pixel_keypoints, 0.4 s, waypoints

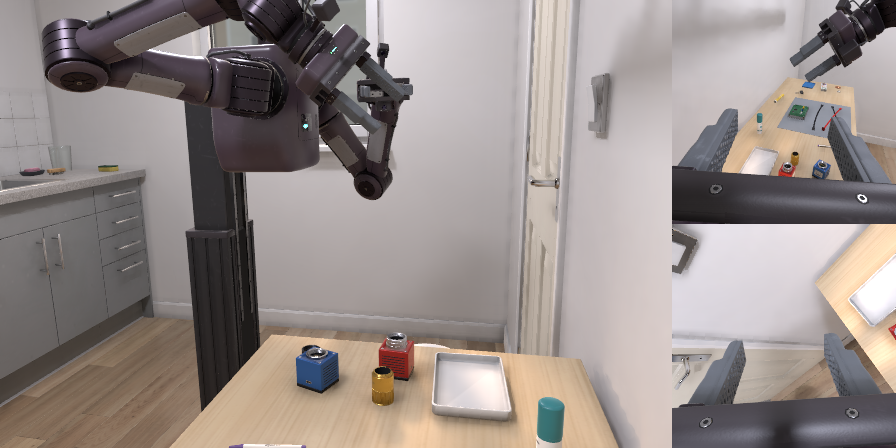R 70 -169 776, 77 62 14, -52 74 -44, 64. L 106 -269 1071, 3 26 -96, -100 5 -2, 74. Camera 1187, -3 -98 -20

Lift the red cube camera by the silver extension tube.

R501298497574374460527423540 L549360479533368476580365476
